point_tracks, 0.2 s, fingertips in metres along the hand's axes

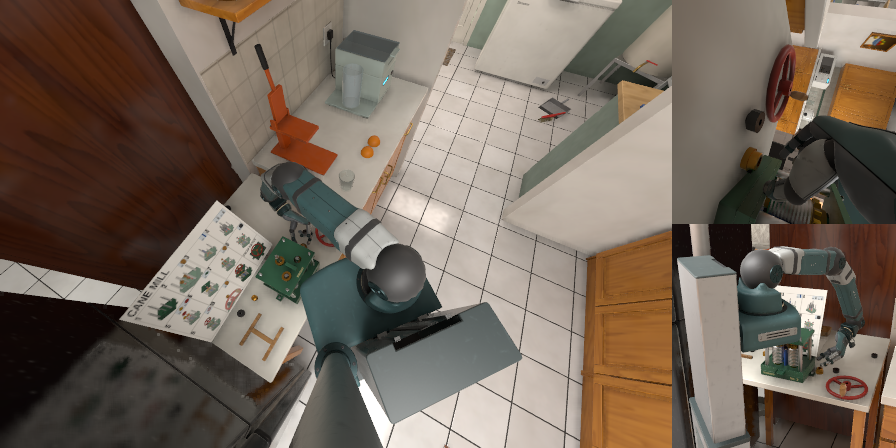R -142 75 938, 5 99 9, 100 -5 -3, 23, tips 15 20 125, 15 73 125, 6 44 74. Base. Camera 929, 0 -44 -90
0: (299.2, 212.3, 0.927)
1: (295.9, 241.1, 0.938)
2: (306.3, 240.6, 0.937)
3 thumb: (0.015, 0.020, 0.125)
4 index: (0.015, 0.073, 0.125)
5 middle: (0.006, 0.044, 0.074)
base: (0.000, 0.000, 0.000)

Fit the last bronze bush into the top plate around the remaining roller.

0: (299.3, 213.1, 0.933)
1: (296.1, 241.8, 0.945)
2: (306.5, 241.2, 0.944)
4 index: (0.016, 0.073, 0.125)
